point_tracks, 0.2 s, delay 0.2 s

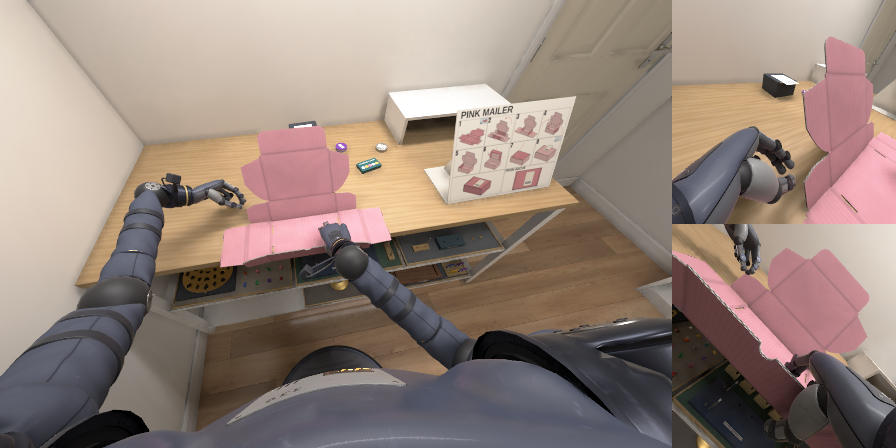R -19 66 697, 0 36 93, -36 -87 33, 61, tips 15 9 125, 23 87 125, 6 84 125, -9 41 64, -21 39 58. L -316 -69 735, 74 49 47, -17 80 -57, 5, tips 15 -36 124, 24 -56 125, 6 -57 125, -10 -40 66, -22 -39 60. Base. Head -10 55. Camera 1413, 0 -58 -81
0: (328.1, 232.0, 0.585)
1: (333.7, 256.3, 0.683)
2: (324.5, 232.7, 0.710)
3: (0.015, 0.009, 0.125)
4: (0.023, 0.087, 0.125)
5: (0.006, 0.084, 0.125)
6: (-0.009, 0.041, 0.064)
7: (-0.021, 0.039, 0.058)
10: (201.6, 181.0, 0.679)
11: (237.1, 205.0, 0.727)
12: (240.4, 199.2, 0.742)
13: (0.015, -0.036, 0.124)
14: (0.024, -0.056, 0.125)
15: (0.006, -0.057, 0.125)
16: (-0.010, -0.040, 0.066)
17: (-0.022, -0.039, 0.060)
base: (0.000, 0.000, 0.000)
head: (-0.176, 0.951)

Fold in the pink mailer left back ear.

0: (328.2, 232.7, 0.594)
1: (334.0, 256.9, 0.691)
2: (325.5, 235.4, 0.718)
3: (0.015, 0.011, 0.125)
4: (0.023, 0.083, 0.126)
5: (0.006, 0.084, 0.126)
10: (218.7, 184.2, 0.698)
11: (252.2, 207.3, 0.749)
12: (255.0, 201.5, 0.763)
13: (0.015, -0.037, 0.124)
15: (0.006, -0.058, 0.126)
16: (-0.010, -0.040, 0.067)
17: (-0.021, -0.039, 0.060)
